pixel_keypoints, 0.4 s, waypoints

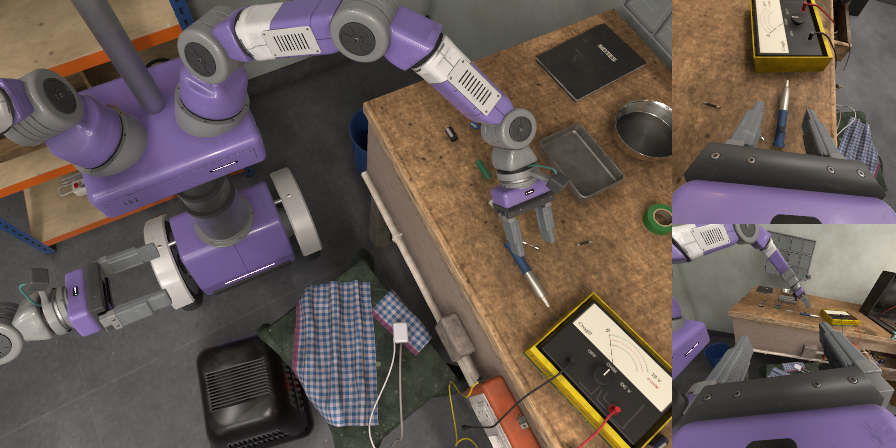R -279 78 743, 91 -35 24, 42 62 -66, 94. L 367 33 899, 32 89 33, -92 38 -12, 55. Camera 943, -4 -39 -92

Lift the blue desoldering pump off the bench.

R240619500 L689513538688602538714585535
